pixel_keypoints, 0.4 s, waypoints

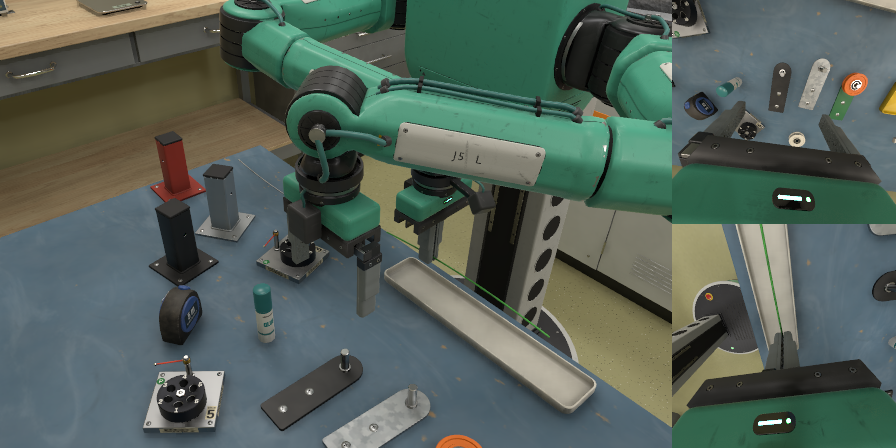R 139 43 890, 1 80 59, -75 40 -52, 2. L -5 61 689, 1 81 59, 63 45 -63, 110. Camera 648, -1 -81 -59

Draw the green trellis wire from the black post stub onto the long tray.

R625481505620575502612582505 L493448501532622500461537500
